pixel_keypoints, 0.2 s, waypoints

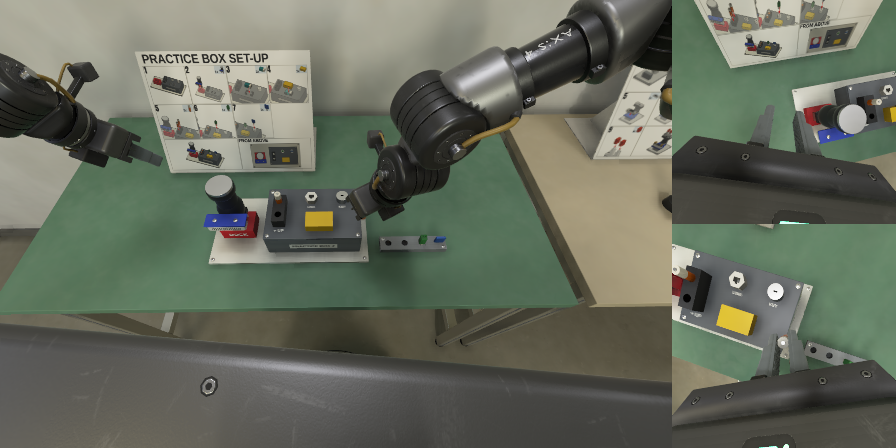R 59 -36 577, -21 18 96, 86 -44 27, 13. L -365 -130 540, 17 11 98, 93 32 -20, 27. Head 5 58. Camera 620, 0 -52 -85

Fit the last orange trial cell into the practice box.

R516428455495461467504455461 L246357499321404499302393499
